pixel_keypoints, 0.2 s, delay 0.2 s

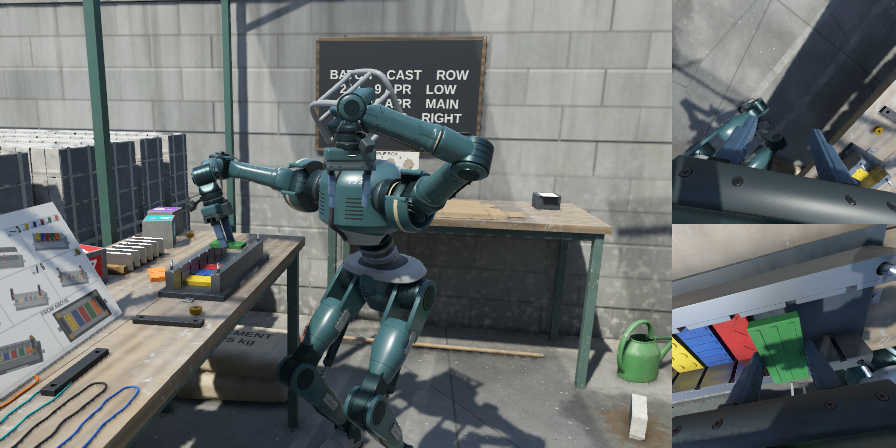R -328 53 1561, 29 94 16, 16 -21 96, 48. L 29 -50 1170, -2 98 22, -98 2 -18, 64. Base. Camera 475, 2 -98 -21

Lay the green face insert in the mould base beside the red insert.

R378472501387532504394525498 L513386500 B500500500
